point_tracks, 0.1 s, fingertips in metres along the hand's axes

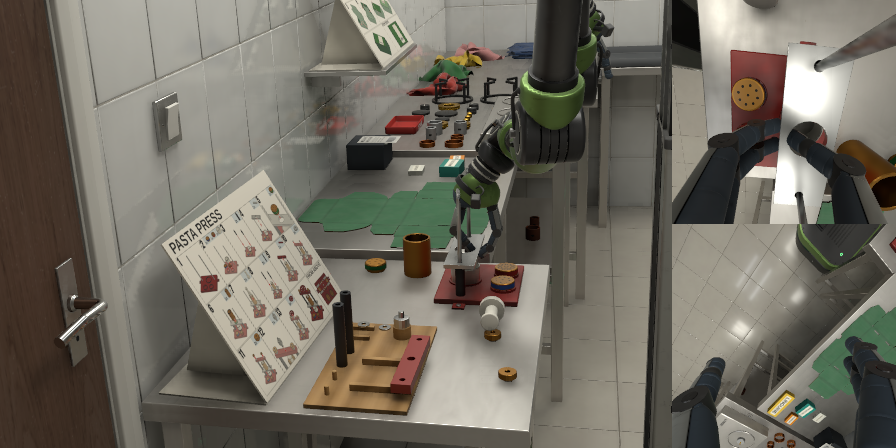R 573 -338 2174, 6 95 32, -86 21 -46, 126, tips 0 -75 146, 12 74 147, -12 74 147. L 279 49 1868, 5 97 24, -97 -2 26, 2, tips 0 10 143, 12 -10 146, -12 -10 146. Base. Camera 1522, -7 -95 -32
0: (585.3, 23.4, 2.136)
1: (607.4, 71.8, 2.208)
2: (560.4, 80.9, 2.141)
3 thumb: (0.000, -0.075, 0.146)
4 index: (0.012, 0.074, 0.147)
5 middle: (-0.012, 0.074, 0.147)
10: (475.5, 188.7, 1.839)
11: (470.7, 247.9, 1.871)
12: (481.9, 248.1, 1.865)
13 thumb: (0.000, 0.010, 0.143)
14 index: (0.012, -0.010, 0.146)
15 middle: (-0.012, -0.010, 0.146)
base: (0.000, 0.000, 0.000)

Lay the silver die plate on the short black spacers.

0: (585.2, 23.4, 2.136)
1: (604.7, 72.2, 2.204)
2: (563.1, 80.3, 2.144)
3 thumb: (0.000, -0.063, 0.146)
4 index: (0.012, 0.062, 0.147)
5 middle: (-0.012, 0.062, 0.147)
10: (475.5, 188.9, 1.839)
11: (471.3, 248.1, 1.871)
12: (481.4, 248.4, 1.866)
13 thumb: (0.000, 0.005, 0.141)
14 index: (0.012, -0.005, 0.144)
15 middle: (-0.012, -0.005, 0.144)
